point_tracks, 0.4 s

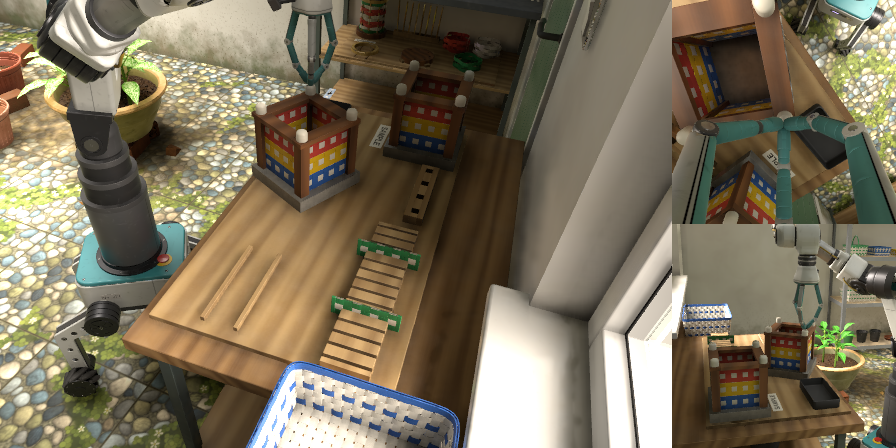R -54 -306 1083, -5 74 67, -5 -67 74, 1, tips 0 -8 198, 5 3 198, -6 3 197. Base. Camera 1481, 5 -75 -67
0: (310.6, 21.4, 1.003)
1: (309.6, 80.6, 1.076)
2: (309.5, 76.1, 1.091)
3: (0.000, -0.008, 0.198)
4: (0.005, 0.003, 0.198)
5: (-0.006, 0.003, 0.197)
base: (0.000, 0.000, 0.000)

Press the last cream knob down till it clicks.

0: (310.3, 25.2, 1.009)
1: (309.5, 84.7, 1.079)
2: (309.5, 78.7, 1.100)
3: (0.000, -0.010, 0.200)
4: (0.009, 0.006, 0.200)
5: (-0.009, 0.005, 0.200)
